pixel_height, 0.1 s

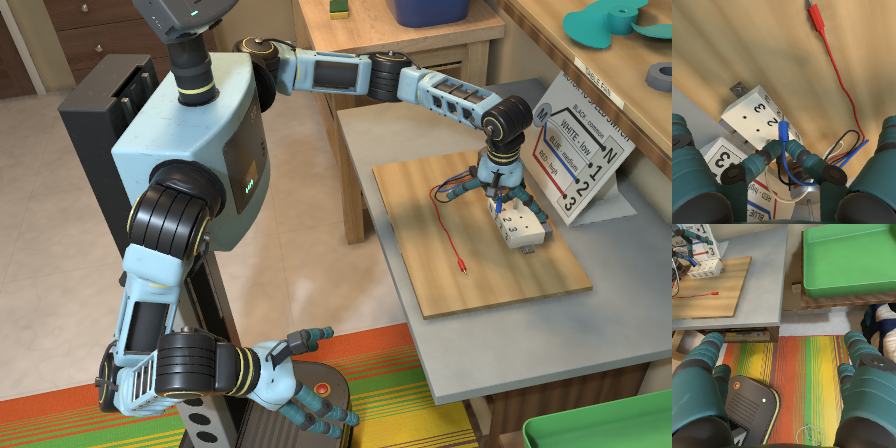R -69 730 505, 71 64 31, 24 19 -95, 112, tips 19 -66 131, 19 66 131, -19 66 131, -19 -66 131. L 262 828 977, 5 99 14, -91 -2 42, 112, tips 19 92 115, 19 -92 115, -19 -8 130, -19 9 131. Base. Camera 947, -5 66 75, 100 8 0

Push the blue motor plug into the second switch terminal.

R328379216500500500500 L508202115517510490500i500500500m500508496r500492496 B500500500
